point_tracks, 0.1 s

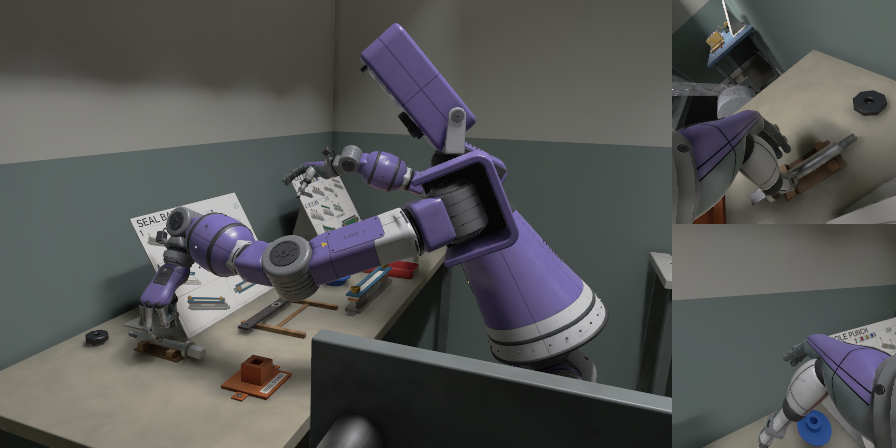R -142 -119 1766, -71 71 4, -40 -44 80, 96, tips 15 -12 123, 24 105 124, 6 106 125, -10 40 66. L -360 219 1130, 5 93 37, 43 -35 83, 32, tips 15 -24 124, 24 -70 126, 6 -70 125, -10 -40 66. Base. Camera 533, 2 -97 -22
0: (317.4, 160.7, 1.761)
1: (297.6, 193.8, 1.719)
2: (285.8, 180.0, 1.812)
3: (0.015, -0.012, 0.123)
4: (0.024, 0.105, 0.124)
5: (0.006, 0.106, 0.125)
6: (-0.010, 0.040, 0.066)
10: (153.1, 276.6, 1.086)
11: (171.6, 321.4, 1.152)
12: (154.4, 334.1, 1.109)
13: (0.015, -0.024, 0.124)
14: (0.024, -0.070, 0.126)
15: (0.006, -0.070, 0.125)
16: (-0.010, -0.040, 0.066)
base: (0.000, 0.000, 0.000)

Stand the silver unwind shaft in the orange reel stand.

4: (0.023, 0.106, 0.124)
10: (153.7, 279.0, 1.087)
11: (172.0, 323.6, 1.153)
12: (155.2, 336.1, 1.111)
13: (0.015, -0.025, 0.124)
15: (0.006, -0.069, 0.125)
16: (-0.010, -0.040, 0.067)
